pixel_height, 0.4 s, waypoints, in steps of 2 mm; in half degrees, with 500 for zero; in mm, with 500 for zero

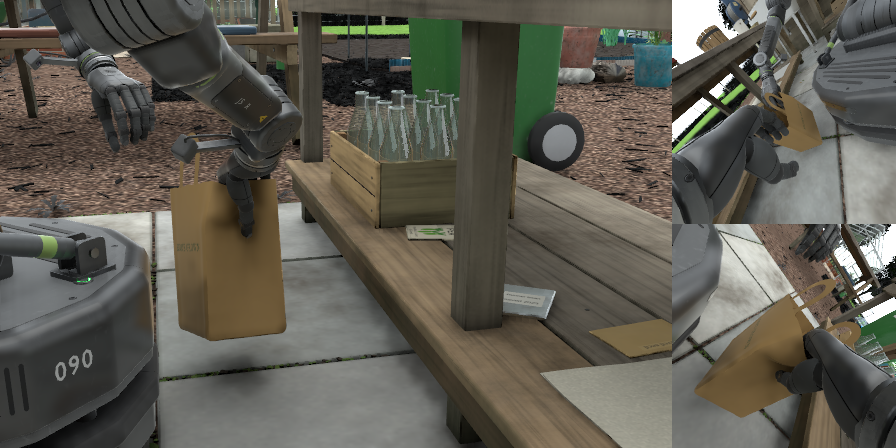R -132 308 1034, 8 98 18, -45 -13 88, 0, tips 15 42 123, 21 53 125, 4 53 124, -12 53 120, -24 51 106. L -363 220 1256, 21 94 -26, -58 34 74, 44, tips 15 -17 124, 21 -76 125, 4 -76 125, -12 -77 122, -28 -78 109. Camera 550, 0 28 96, 100 1 0

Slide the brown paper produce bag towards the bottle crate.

R225229114497483504500t501505498i500496499m500498499r500500500l500500500 L120139165500500500501t500501500i500500500m500500500r500500500
